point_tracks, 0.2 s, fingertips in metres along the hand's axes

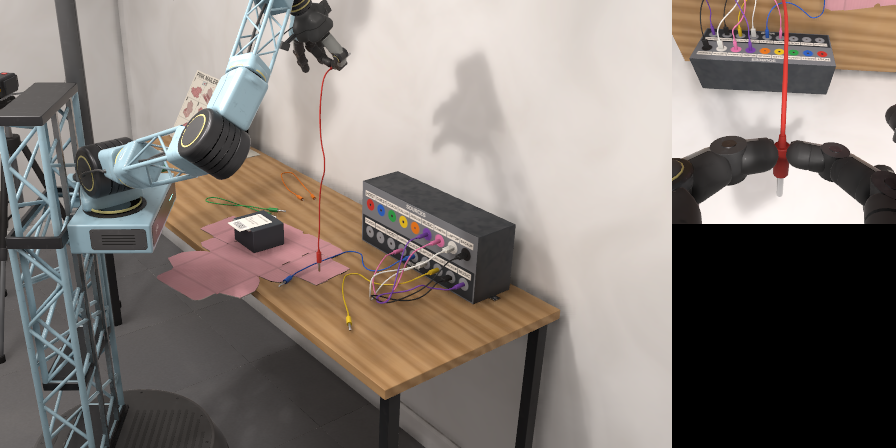R -6 -395 2022, 43 64 64, -59 -34 73, 6, tips 0 -17 158, 30 94 177, 0 12 161, -30 94 177. Base. Camera 1112, 0 -91 -42
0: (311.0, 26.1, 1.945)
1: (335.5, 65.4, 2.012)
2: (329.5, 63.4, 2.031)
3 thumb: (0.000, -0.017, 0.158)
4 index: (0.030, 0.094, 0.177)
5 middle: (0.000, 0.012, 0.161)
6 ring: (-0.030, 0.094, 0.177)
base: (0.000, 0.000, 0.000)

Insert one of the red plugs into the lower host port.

0: (319.0, 32.4, 1.909)
1: (343.1, 72.0, 1.978)
2: (338.3, 70.4, 1.993)
3 thumb: (0.000, -0.006, 0.151)
5 middle: (0.000, -0.006, 0.150)
6 ring: (-0.030, 0.095, 0.177)
